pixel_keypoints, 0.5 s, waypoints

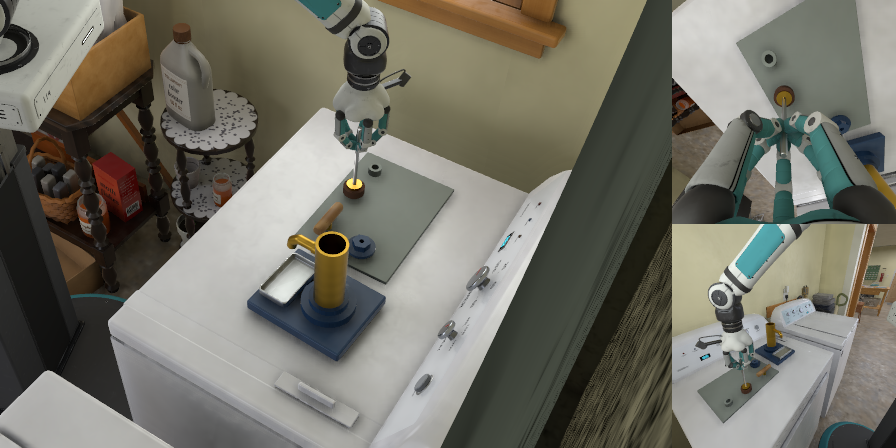R 42 -157 1575, -5 68 73, -35 67 -65, 1, tips 0 -9 143, 9 -3 143, 5 6 143, -5 6 143, -8 -3 143. Base. Camera 1190, 5 -68 -73

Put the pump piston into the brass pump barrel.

R520283370512355383518378373t500521485i471509474m482476475r519476474l530510473 B500500500
